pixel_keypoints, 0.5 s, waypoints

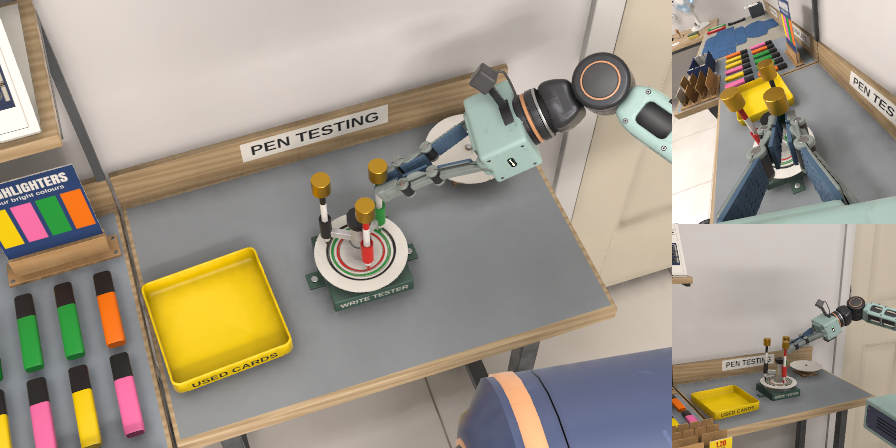R 69 -52 1244, -86 39 34, -15 -82 56, 7. Base. Camera 1159, -6 -56 -83

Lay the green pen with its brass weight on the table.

R641358483555429486552410483 B500500500
